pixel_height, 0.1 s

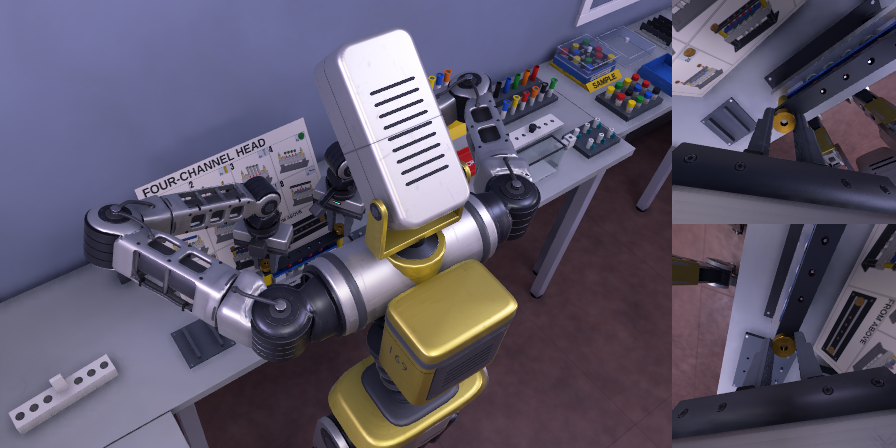R 41 1061 894, 0 100 0, -92 0 40, 27. L -115 1061 789, 0 100 0, 97 0 -25, 25. Base. Camera 1216, 2 76 65, 100 -3 0

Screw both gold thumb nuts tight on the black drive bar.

R339227155500500500515 L265263155500499500515 B500500500
